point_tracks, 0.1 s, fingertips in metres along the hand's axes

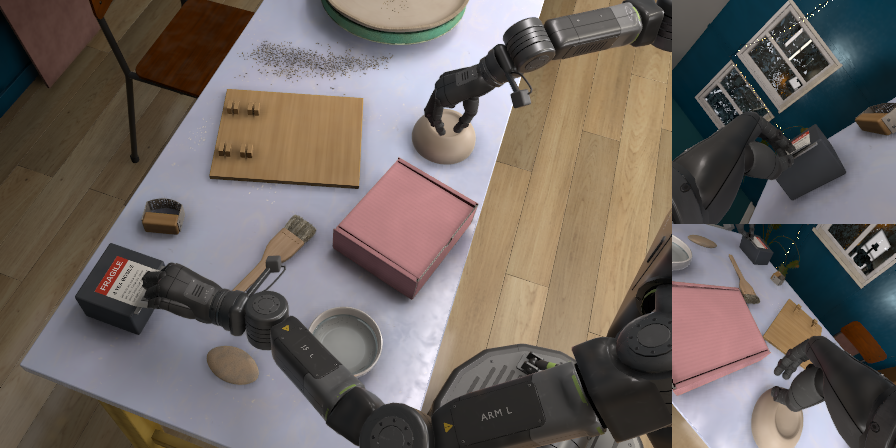R 215 -188 1288, -4 55 83, -100 -4 -1, 16, tips 15 28 125, 24 57 126, 6 60 125, -10 40 66, -22 39 60. L -303 109 1142, -69 17 70, 64 61 48, 0, tips 15 -40 124, 25 -52 126, 7 -53 125, -9 -40 62, -21 -39 56. Base. Camera 1114, 4 -55 -83
0: (458.7, 80.0, 1.188)
1: (456.1, 125.9, 1.289)
2: (437.6, 125.0, 1.288)
3 thumb: (0.015, 0.028, 0.125)
4 index: (0.024, 0.057, 0.126)
5 middle: (0.006, 0.060, 0.125)
6 ring: (-0.010, 0.040, 0.066)
7 little: (-0.022, 0.039, 0.060)
10: (195.6, 279.2, 1.057)
11: (161.8, 290.3, 1.147)
12: (152.9, 283.8, 1.137)
13 thumb: (0.015, -0.040, 0.124)
14 index: (0.025, -0.052, 0.126)
15 middle: (0.007, -0.053, 0.125)
16 ring: (-0.009, -0.040, 0.062)
17 little: (-0.021, -0.039, 0.056)
base: (0.000, 0.000, 0.000)

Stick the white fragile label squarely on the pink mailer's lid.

0: (458.8, 79.9, 1.188)
1: (454.2, 125.8, 1.289)
2: (439.5, 125.1, 1.288)
3 thumb: (0.015, 0.034, 0.125)
5 middle: (0.006, 0.056, 0.125)
7 little: (-0.021, 0.039, 0.060)
10: (196.1, 279.4, 1.059)
11: (162.7, 290.6, 1.148)
12: (153.7, 284.1, 1.139)
13 thumb: (0.016, -0.052, 0.119)
14 index: (0.022, -0.042, 0.122)
15 middle: (0.006, -0.047, 0.122)
16 ring: (-0.009, -0.040, 0.059)
17 little: (-0.021, -0.039, 0.054)
